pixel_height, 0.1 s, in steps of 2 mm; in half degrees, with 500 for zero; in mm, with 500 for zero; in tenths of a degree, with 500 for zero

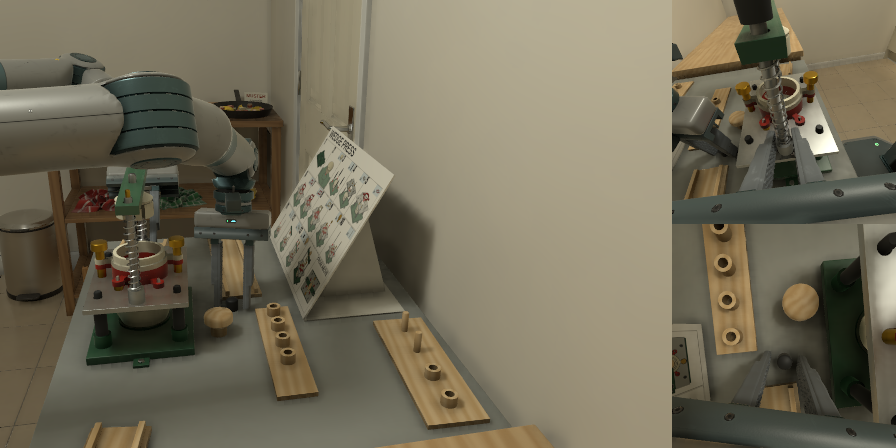R -167 509 952, 0 98 -17, -100 0 0, 40. L -329 410 975, 20 56 -81, -97 0 -24, 24. Base. Camera 1326, 1 35 94, 100 -4 0

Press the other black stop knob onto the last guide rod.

R232299409501500500471 L142241458500500500490 B500500500
